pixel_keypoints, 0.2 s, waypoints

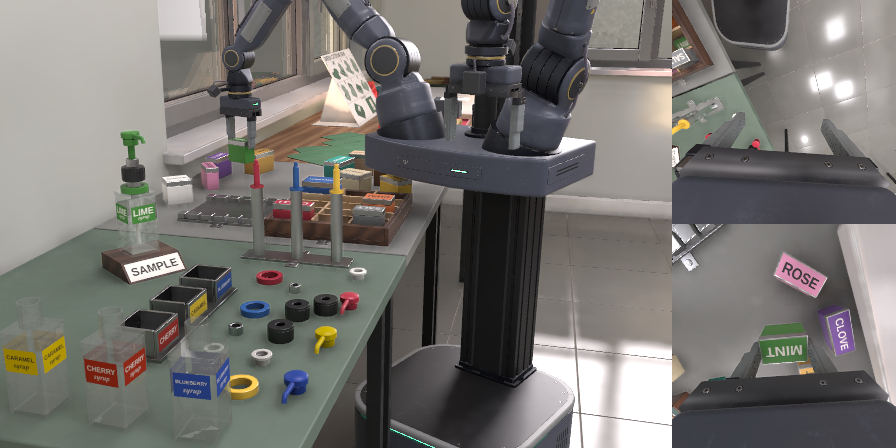R -253 -219 2028, 0 96 29, -79 -18 59, 63. L 246 -146 1279, 0 96 29, 77 19 -62, 110. Base. Camera 495, 0 -96 -29

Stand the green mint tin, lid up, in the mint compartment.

R410292475423361480400359472 L647262500678377500611363500 B500500500
